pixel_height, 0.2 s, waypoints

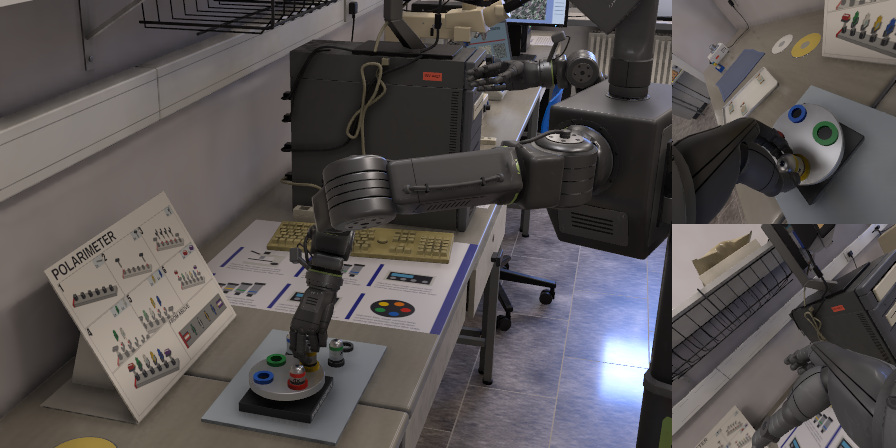R 311 400 1893, -89 15 -42, -42 6 91, 81, tips 13 -10 103, 18 89 104, 3 90 105, -11 90 102, -24 88 86. L -45 777 1402, 9 98 17, 47 -19 86, 20, tips 13 -24 105, 20 -56 105, 5 -56 105, -8 -34 54, -18 -33 49. Base. Camera 871, 0 36 93, 100 0 0

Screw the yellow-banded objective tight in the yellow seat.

R483076471500500500500 L308349094501554499485t503477491i499510497m500512496r500500498l501499498 B500500500
